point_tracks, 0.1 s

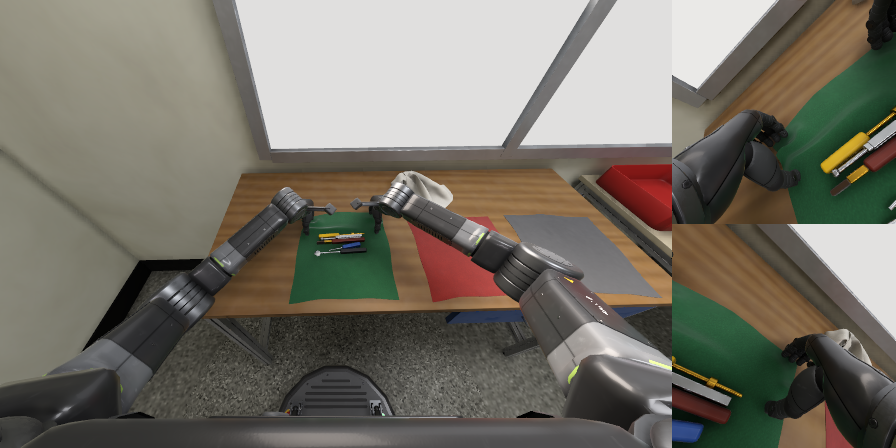R 136 -12 786, 0 65 76, -5 -76 65, 74, tips 15 2 124, 22 92 126, 4 91 125, -12 92 121, -28 92 108. L -95 1 775, 0 65 76, -6 76 -64, 55, tips 15 -12 125, 21 -83 126, 4 -83 125, -12 -81 122, -27 -82 109. Base. Head 0 49. Camera 1445, 0 -65 -76
0: (378.8, 194.0, 0.695)
1: (375.9, 230.0, 0.756)
2: (371.7, 209.9, 0.817)
3: (0.015, 0.002, 0.124)
4: (0.022, 0.092, 0.126)
5: (0.004, 0.091, 0.125)
6: (-0.012, 0.092, 0.121)
7: (-0.028, 0.092, 0.108)
10: (303.9, 198.0, 0.684)
11: (305.9, 231.9, 0.751)
12: (309.1, 215.2, 0.800)
13: (0.015, -0.012, 0.125)
14: (0.021, -0.083, 0.126)
15: (0.004, -0.083, 0.125)
16: (-0.012, -0.081, 0.122)
17: (-0.027, -0.082, 0.109)
base: (0.000, 0.000, 0.000)
head: (-0.001, 0.849)

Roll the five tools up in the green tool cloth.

0: (378.8, 193.9, 0.695)
1: (375.9, 230.0, 0.756)
2: (371.7, 209.8, 0.817)
3: (0.015, 0.003, 0.124)
4: (0.021, 0.092, 0.125)
5: (0.004, 0.091, 0.126)
7: (-0.028, 0.093, 0.108)
10: (303.9, 197.9, 0.684)
11: (306.2, 230.5, 0.755)
12: (308.8, 216.5, 0.796)
13: (0.016, -0.020, 0.124)
14: (0.021, -0.078, 0.125)
15: (0.004, -0.079, 0.124)
16: (-0.012, -0.077, 0.122)
17: (-0.027, -0.080, 0.109)
